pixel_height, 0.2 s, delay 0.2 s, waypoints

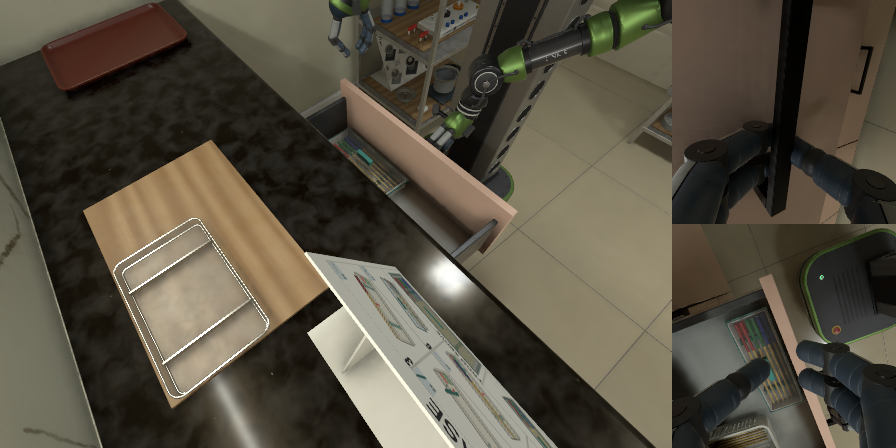R 13 482 778, 7 100 3, 92 -8 38, 19, tips 0 -19 145, 12 18 147, -12 18 146. L 205 697 599, -65 58 -50, 46 82 35, 0, tips 0 6 142, 12 0 144, -12 -1 143. Base. Camera 773, -5 86 50, 100 6 0

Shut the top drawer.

R353047291500500500501t500500500i500500500m500500500 L427157080500500500500t500479487i500515491m500514491 B500500500
